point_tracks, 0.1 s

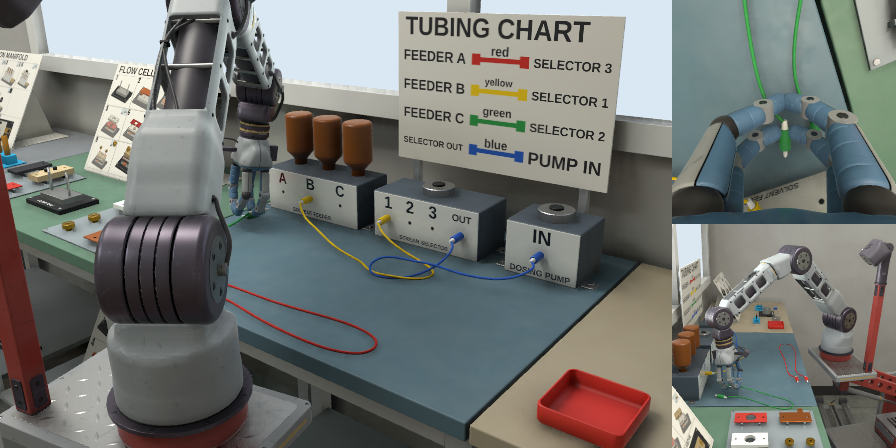R -184 -31 1453, -14 96 26, -46 -30 84, 0, tips 18 -4 145, 18 5 145, -18 12 144, -18 -11 144. Base. Camera 512, -3 -94 -35
0: (251.1, 150.3, 1.421)
1: (246.7, 209.3, 1.445)
2: (243.2, 206.6, 1.461)
3: (0.018, -0.004, 0.145)
4: (0.018, 0.005, 0.145)
5: (-0.018, 0.012, 0.144)
6: (-0.018, -0.011, 0.144)
base: (0.000, 0.000, 0.000)

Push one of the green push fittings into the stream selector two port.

0: (251.0, 147.4, 1.420)
1: (246.5, 206.5, 1.443)
2: (243.0, 203.8, 1.459)
3: (0.018, 0.019, 0.130)
4: (0.018, -0.028, 0.121)
5: (-0.018, -0.020, 0.125)
6: (-0.018, 0.021, 0.124)
